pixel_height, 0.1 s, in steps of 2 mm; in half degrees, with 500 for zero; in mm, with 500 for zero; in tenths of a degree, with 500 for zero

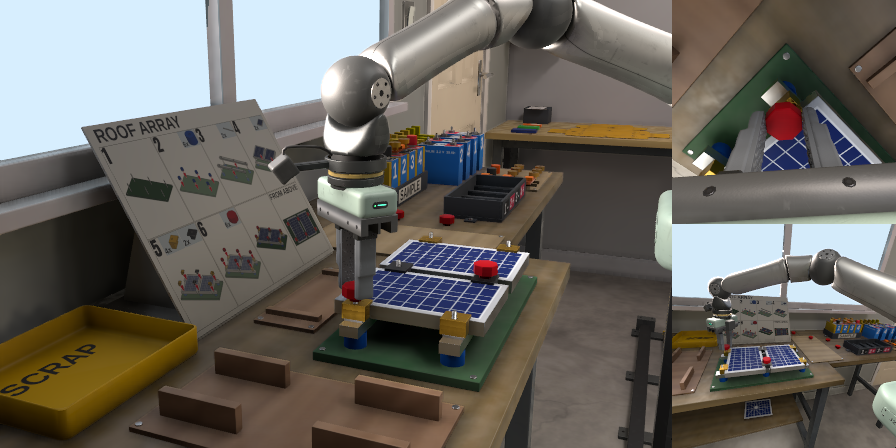R 21 286 805, 0 100 0, -45 0 90, 30. Base. Camera 1197, 0 26 97, 100 1 0

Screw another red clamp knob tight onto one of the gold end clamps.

R355283455500559500470 B500500500
